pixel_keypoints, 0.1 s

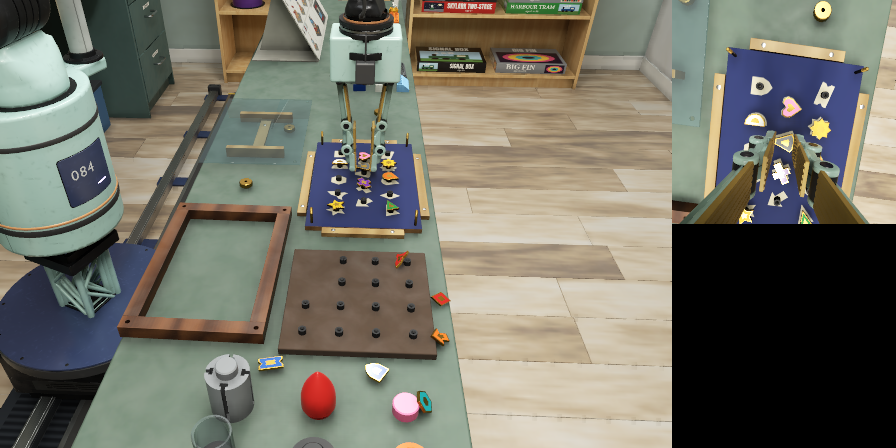R 52 -128 1081, 1 81 59, 100 2 -5, 26. Base. Camera 589, 0 -80 -60

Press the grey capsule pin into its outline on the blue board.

R527318505521404504531405505 B500500500
